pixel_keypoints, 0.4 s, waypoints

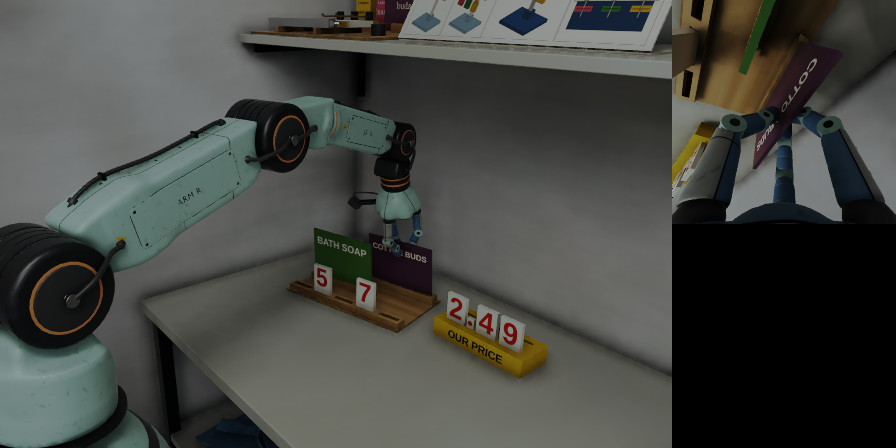R 141 50 1288, 13 85 50, 62 -47 63, 6, tips 0 -13 147, 9 6 147, -7 5 148. Base. Camera 1451, 0 -94 -34

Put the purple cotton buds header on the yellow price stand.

R559461500559538499568527502t500518490i479487485m523486482 B500500500
